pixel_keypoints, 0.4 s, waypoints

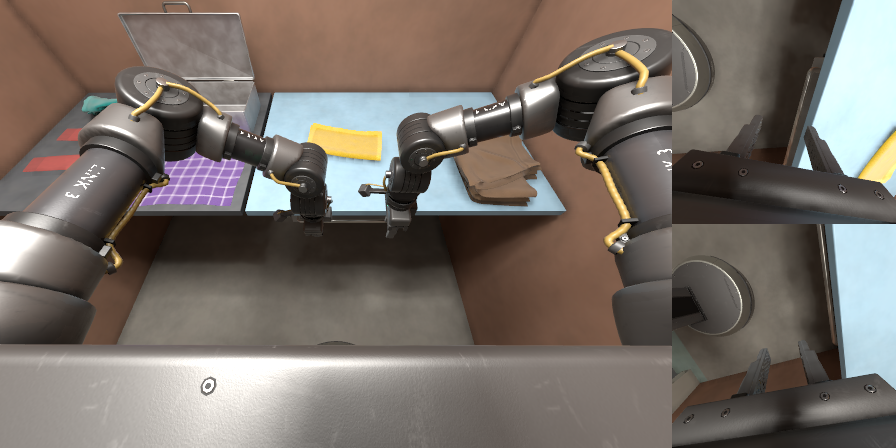R 150 7 677, 0 52 86, 4 -86 52, 40. L -55 -3 727, 1 25 97, 3 -97 25, 59. Base. Head 0 57. Camera 1504, 0 -54 -84

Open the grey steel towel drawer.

L487522565488493536488525579 B500500500
